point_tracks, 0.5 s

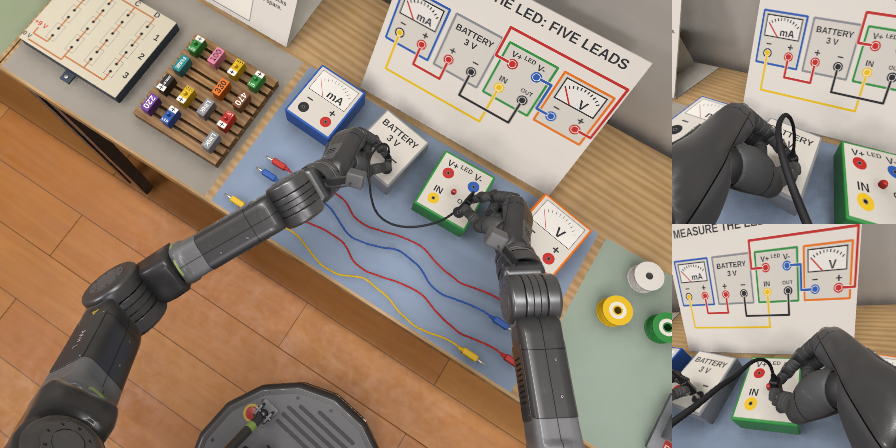R 228 -32 991, -52 -26 81, 66 -73 19, 0, tips 17 36 124, 16 56 125, 6 45 62, -10 43 56, -22 42 51. L 84 -114 1050, 69 15 71, -1 98 -19, 0, tips 19 -37 124, 16 -57 125, 7 -45 63, -10 -43 56, -22 -41 51. Base. Camera 1873, -1 -26 -96
0: (527.7, 222.3, 0.894)
1: (467.6, 208.1, 0.989)
2: (475.0, 199.4, 0.993)
3: (0.017, 0.036, 0.124)
4: (0.016, 0.056, 0.125)
5: (0.006, 0.045, 0.062)
6: (-0.010, 0.043, 0.056)
7: (-0.022, 0.042, 0.051)
10: (335.9, 142.3, 0.964)
11: (382.5, 164.1, 1.048)
12: (382.4, 153.3, 1.052)
13: (0.019, -0.037, 0.124)
14: (0.016, -0.057, 0.125)
15: (0.007, -0.045, 0.063)
16: (-0.010, -0.043, 0.056)
17: (-0.022, -0.041, 0.051)
base: (0.000, 0.000, 0.000)

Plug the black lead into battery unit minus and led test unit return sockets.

0: (527.7, 222.2, 0.894)
1: (467.5, 208.1, 0.990)
2: (475.0, 199.3, 0.993)
3: (0.020, 0.067, 0.109)
4: (0.022, 0.028, 0.110)
7: (-0.021, 0.041, 0.051)
10: (336.6, 144.5, 0.969)
11: (382.8, 166.2, 1.052)
12: (382.7, 155.4, 1.056)
13: (0.019, -0.068, 0.109)
14: (0.023, -0.026, 0.108)
17: (-0.021, -0.041, 0.051)
